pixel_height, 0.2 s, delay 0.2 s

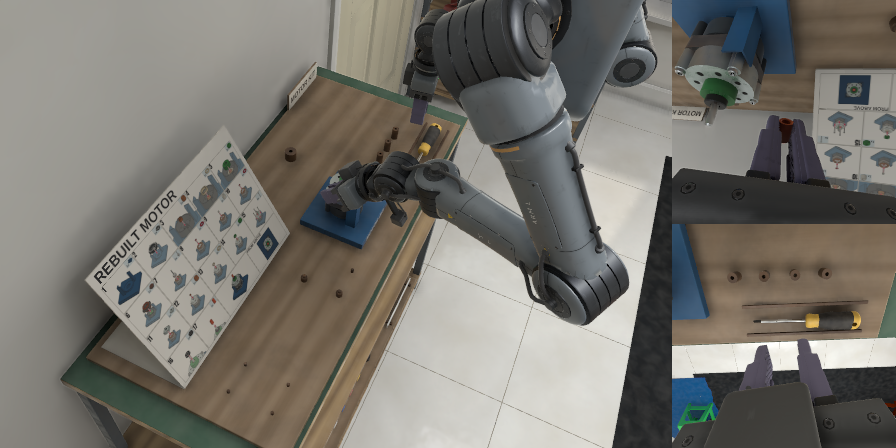R 242 913 1069, 1 100 0, 29 0 96, 30. L 50 924 829, -50 74 45, -67 0 -74, 13. Base. Camera 1087, 5 78 63, 100 -6 0

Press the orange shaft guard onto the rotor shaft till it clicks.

R418112175 L343168192537509538488 B500500500
